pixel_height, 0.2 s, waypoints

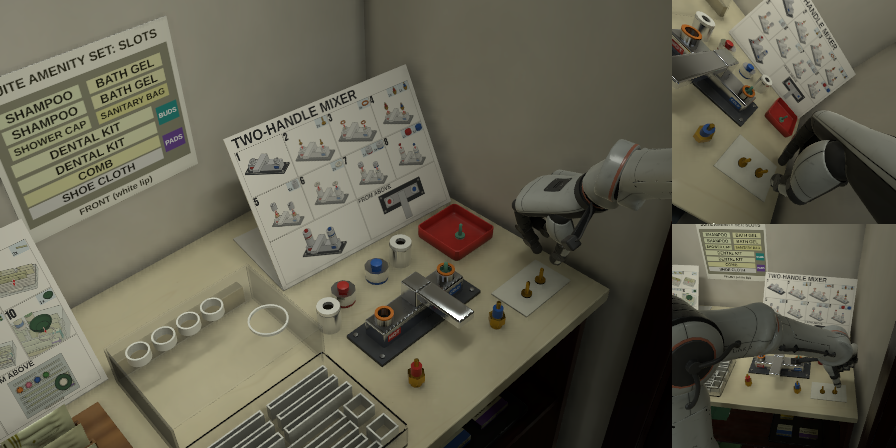R 325 885 966, 18 97 15, -65 0 76, 7, tips 21 46 177, 22 86 179, 9 62 106, -14 57 94, -31 55 84. Base. Camera 964, -4 64 77, 100 6 0

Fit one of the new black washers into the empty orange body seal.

R542266042500500500499t500500500i500500500m500500500r500500500l500500500 B500500501
